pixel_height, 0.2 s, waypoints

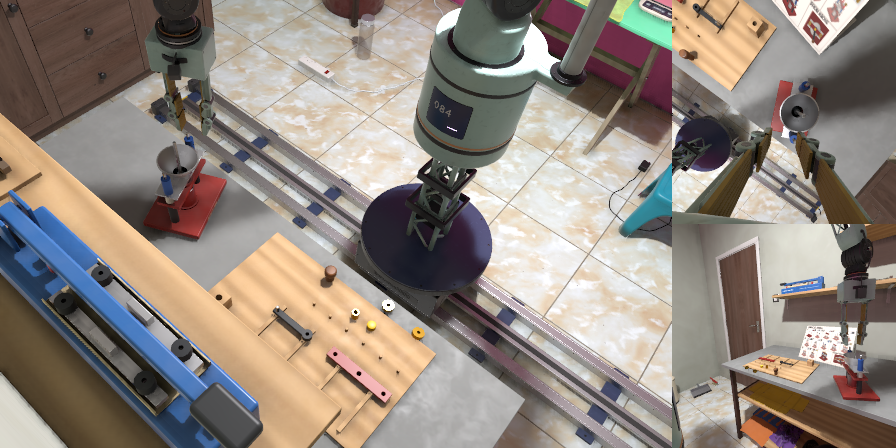R -264 995 1015, -1 100 0, -98 -1 19, 48. Camera 1262, 6 80 59, 100 -7 0

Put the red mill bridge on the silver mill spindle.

R196123275500497499500
